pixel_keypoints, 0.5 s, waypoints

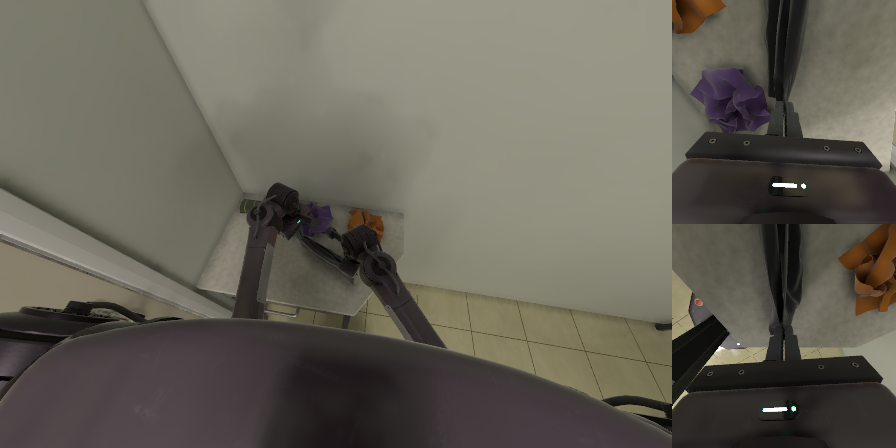R 55 138 703, 1 47 88, 56 -74 38, 3. L -125 37 769, 7 50 86, -56 73 -38, 3. Base. Head 9 57. Camera 1562, 0 -54 -84

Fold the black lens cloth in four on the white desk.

R501594515505597528507591519 L439531513452548524457536519 B500500500
